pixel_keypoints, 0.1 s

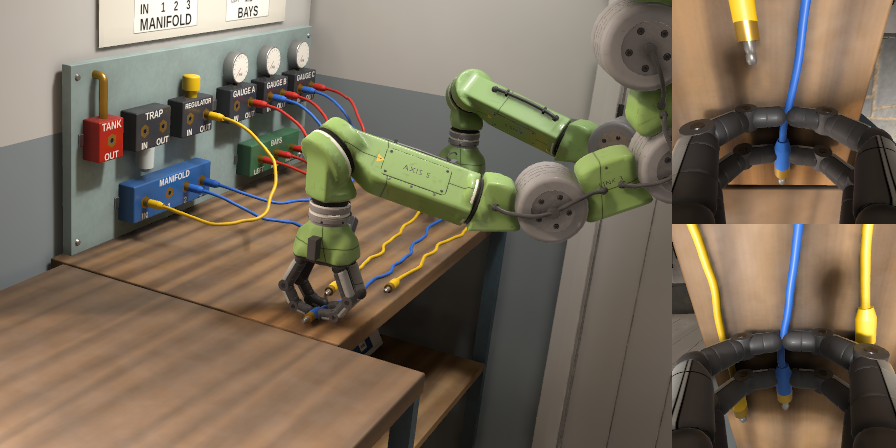R 236 -14 1933, -8 94 32, -88 -22 41, 0, tips 18 -8 129, 18 7 129, -18 11 129, -18 -12 129. L -22 136 1430, -8 95 32, 89 21 -41, 0, tips 19 9 129, 18 -6 130, -18 -12 129, -18 11 128. Base. Camera 589, 9 -94 -32

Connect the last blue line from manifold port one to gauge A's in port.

R624383496622472496613469497t500518485i500472476m500473479r500528479 L491508497492625496477619497t500481486i500528477m500528480r500473480 B500500500
